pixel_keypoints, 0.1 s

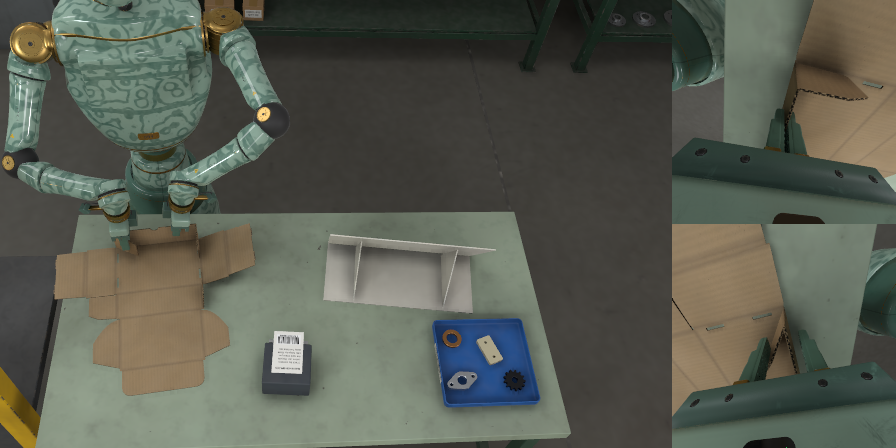R -589 42 1941, -8 57 82, -17 -81 56, 40. L -453 19 1965, -27 58 76, 18 81 -56, 3. Base. Camera 1699, 7 -58 -81

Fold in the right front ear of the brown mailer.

R286481500293526504293510497 L345470500341511501340505499 B500500500
